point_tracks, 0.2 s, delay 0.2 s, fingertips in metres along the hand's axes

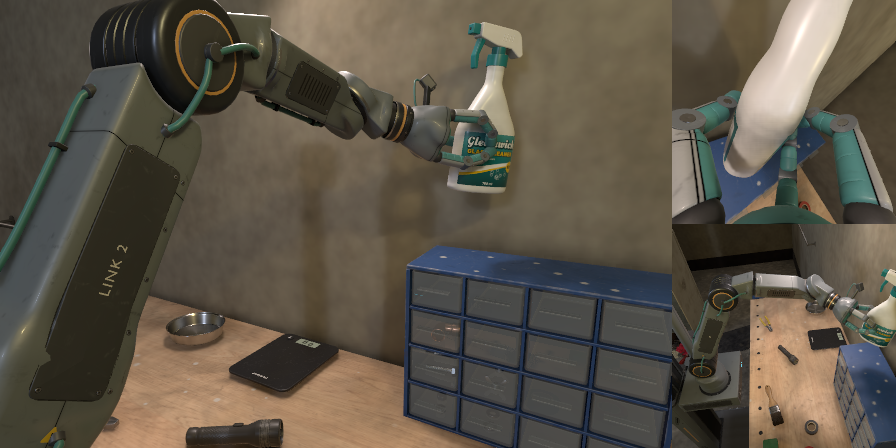R 247 -123 740, 93 21 29, 23 26 -94, 38, tips 0 -57 146, 12 9 141, 0 8 146. Camera 1411, -1 -98 -20
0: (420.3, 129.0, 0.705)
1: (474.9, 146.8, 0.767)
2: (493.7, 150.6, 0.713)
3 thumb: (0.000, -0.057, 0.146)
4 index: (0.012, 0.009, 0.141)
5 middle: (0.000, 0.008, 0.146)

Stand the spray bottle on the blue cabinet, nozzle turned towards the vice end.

0: (433.8, 150.1, 0.718)
1: (504.3, 167.4, 0.730)
2: (510.4, 171.7, 0.690)
3 thumb: (0.001, -0.025, 0.140)
4 index: (0.008, 0.001, 0.137)
5 middle: (0.011, -0.022, 0.129)
